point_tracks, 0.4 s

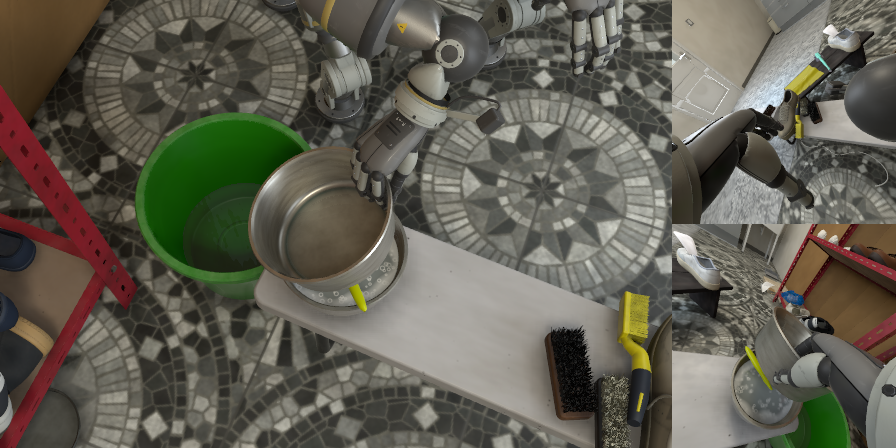R 67 -35 983, 5 59 80, -83 47 -29, 0, tips 14 40 105, 18 50 106, 2 48 105, -10 47 101, -23 51 91. L 250 -211 889, 1 43 90, -39 -83 40, 81, tips 13 10 103, 18 -89 104, 3 -89 105, -11 -90 102, -24 -88 86. Camera 1052, -1 -43 -90
0: (389.3, 127.6, 0.887)
1: (395.6, 190.7, 0.986)
2: (382.4, 198.2, 0.980)
3: (0.014, 0.040, 0.105)
4: (0.018, 0.050, 0.106)
5: (0.002, 0.048, 0.105)
6: (-0.010, 0.047, 0.101)
7: (-0.023, 0.051, 0.091)
10: (588.5, -44.6, 0.781)
11: (536.8, 1.7, 0.909)
12: (582.5, 67.8, 0.869)
13: (0.013, 0.010, 0.103)
14: (0.018, -0.089, 0.104)
15: (0.003, -0.089, 0.105)
16: (-0.011, -0.090, 0.102)
17: (-0.024, -0.088, 0.086)

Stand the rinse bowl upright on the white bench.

0: (438.8, 132.9, 0.882)
1: (432.5, 197.3, 0.982)
2: (423.2, 207.0, 0.972)
3: (0.016, 0.080, 0.076)
4: (0.015, 0.021, 0.091)
5: (0.004, 0.036, 0.100)
6: (-0.010, 0.045, 0.100)
7: (-0.023, 0.050, 0.091)
10: (588.4, -44.5, 0.781)
11: (536.7, 1.7, 0.910)
12: (582.4, 67.8, 0.870)
